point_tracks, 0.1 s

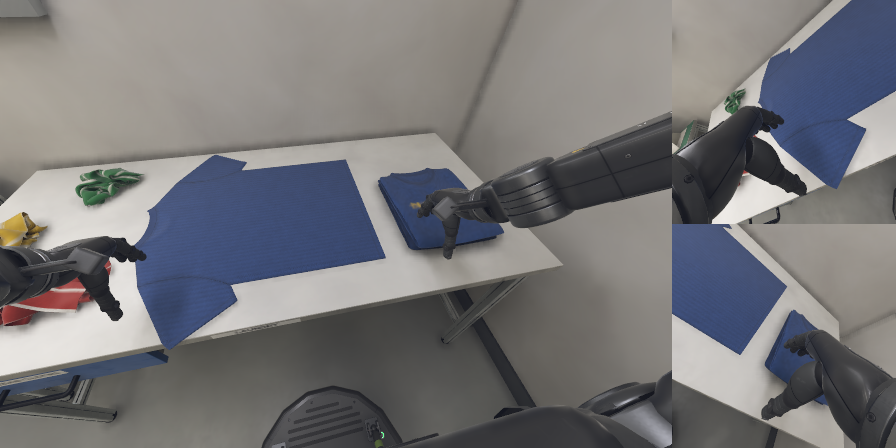R 211 16 519, 0 66 75, -21 -73 65, 96, tips 15 -11 123, 21 104 125, 4 105 125, -12 105 122, -28 103 103. L -372 104 430, -1 67 75, 22 73 -65, 96, tips 15 11 123, 21 -104 125, 4 -105 125, -12 -105 122, -28 -103 103. Base. Head -12 45. Camera 1365, 1 -67 -74
0: (454.4, 187.2, 0.429)
1: (447.3, 252.4, 0.481)
2: (421.7, 211.5, 0.556)
3: (0.015, -0.011, 0.123)
4: (0.021, 0.104, 0.125)
5: (0.004, 0.105, 0.125)
6: (-0.012, 0.105, 0.122)
7: (-0.028, 0.103, 0.103)
10: (71.7, 239.8, 0.341)
11: (113.8, 312.8, 0.393)
12: (136.3, 254.7, 0.468)
13: (0.015, 0.011, 0.123)
14: (0.021, -0.104, 0.125)
15: (0.004, -0.105, 0.125)
16: (-0.012, -0.105, 0.122)
17: (-0.028, -0.103, 0.103)
base: (0.000, 0.000, 0.000)
head: (-0.208, 0.785)

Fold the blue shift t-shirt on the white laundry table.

0: (444.0, 190.5, 0.445)
1: (436.0, 249.9, 0.502)
2: (416.0, 216.2, 0.566)
3: (0.015, 0.000, 0.124)
4: (0.021, 0.092, 0.126)
5: (0.004, 0.093, 0.125)
6: (-0.013, 0.093, 0.122)
7: (-0.028, 0.096, 0.106)
10: (84.2, 245.3, 0.353)
11: (127.0, 309.8, 0.411)
12: (141.0, 262.5, 0.473)
13: (0.015, -0.001, 0.124)
14: (0.021, -0.092, 0.126)
15: (0.004, -0.093, 0.125)
16: (-0.012, -0.093, 0.122)
17: (-0.028, -0.096, 0.106)
